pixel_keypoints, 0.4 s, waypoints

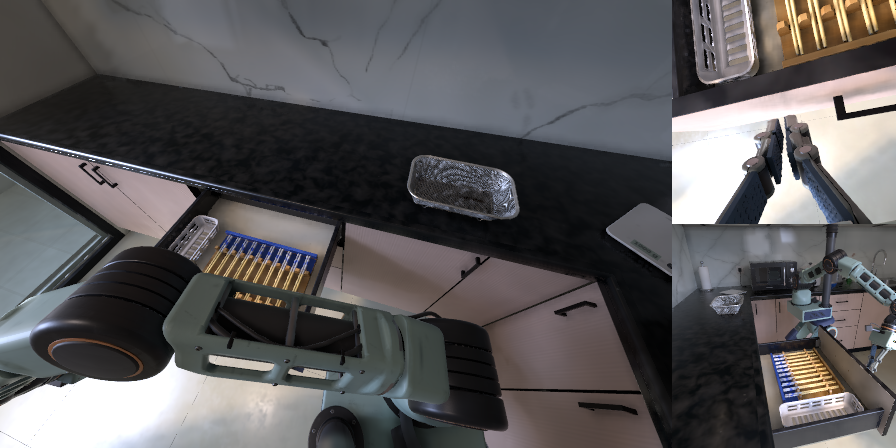R -507 267 572, -6 15 99, 96 27 2, 6. Base. Camera 1349, 0 -58 -81

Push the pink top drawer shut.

R266662532304636525316641526 B500500500
